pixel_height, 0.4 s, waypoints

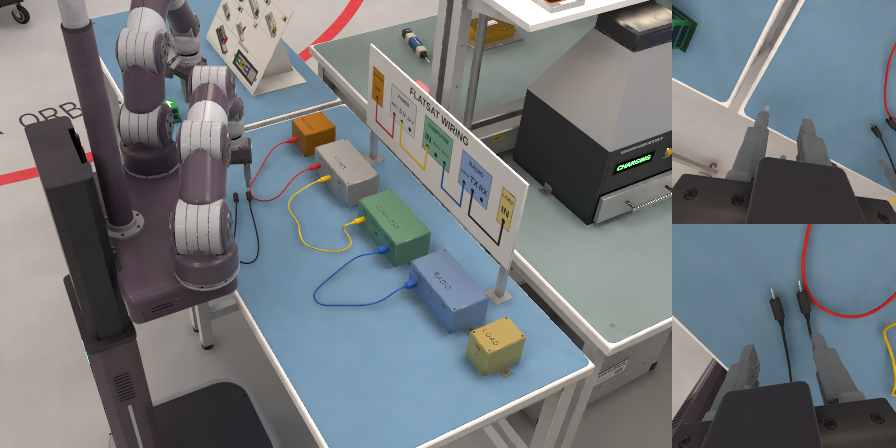R -246 1268 1574, 0 100 -1, 99 0 10, 55. L -372 1168 1803, 0 100 0, 76 0 -65, 32. Base. Camera 1349, 1 67 74, 100 -1 0

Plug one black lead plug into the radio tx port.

R233182062502492500500 L193099181500500500500 B500500500
